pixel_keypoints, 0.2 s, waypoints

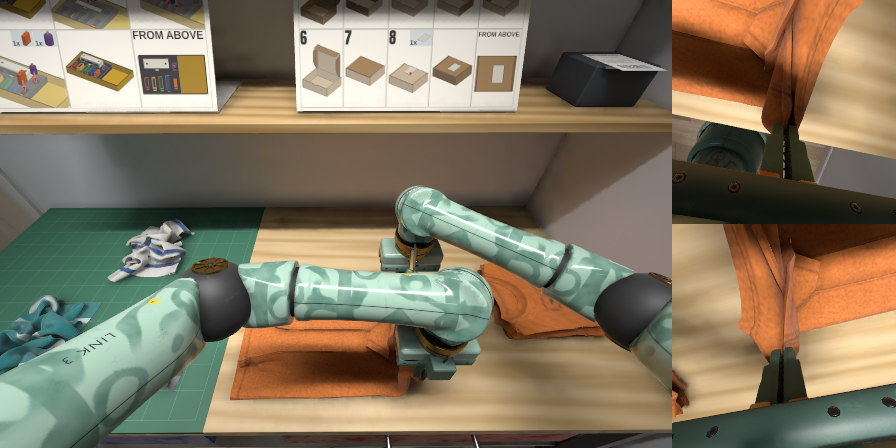R 142 130 614, 0 73 68, -100 0 0, 2. L 146 248 488, 0 74 68, 100 0 0, 4. Base. Head 0 43. Camera 1408, 0 -73 -68

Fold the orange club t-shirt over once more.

R574532500570588500557588500 L600665500591714500575714500 B499548500 E500500
